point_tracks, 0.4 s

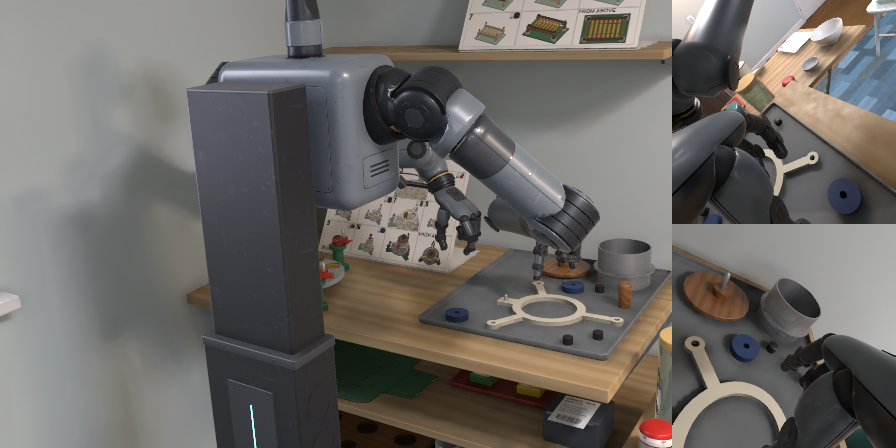R 488 100 1751, 5 96 29, 90 -16 40, 62, tips 17 -5 124, 29 102 125, 6 43 75, -13 40 67. L 270 55 1754, 6 96 28, -64 -17 74, 40, tips 17 -5 121, 27 -80 114, 6 -44 75, -13 -40 67. Base. Camera 1530, -7 -96 -29
0: (557.5, 216.0, 1.717)
1: (540.9, 271.6, 1.735)
2: (570.2, 264.7, 1.767)
3: (0.017, -0.005, 0.124)
4: (0.029, 0.102, 0.125)
5: (0.006, 0.043, 0.075)
6: (-0.013, 0.040, 0.067)
10: (455.9, 195.3, 1.721)
11: (446.9, 245.1, 1.777)
12: (467.6, 250.4, 1.732)
13: (0.017, -0.005, 0.121)
14: (0.027, -0.080, 0.114)
15: (0.006, -0.044, 0.075)
16: (-0.013, -0.040, 0.067)
base: (0.000, 0.000, 0.000)

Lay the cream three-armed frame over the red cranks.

0: (564.8, 231.2, 1.743)
1: (553.7, 284.4, 1.768)
2: (572.3, 279.8, 1.789)
3: (0.017, 0.017, 0.107)
4: (0.027, 0.082, 0.115)
10: (488.4, 228.1, 1.694)
11: (482.0, 278.5, 1.743)
12: (496.8, 282.7, 1.713)
13: (0.017, -0.022, 0.109)
14: (0.026, -0.072, 0.109)
15: (0.006, -0.044, 0.076)
16: (-0.013, -0.040, 0.066)
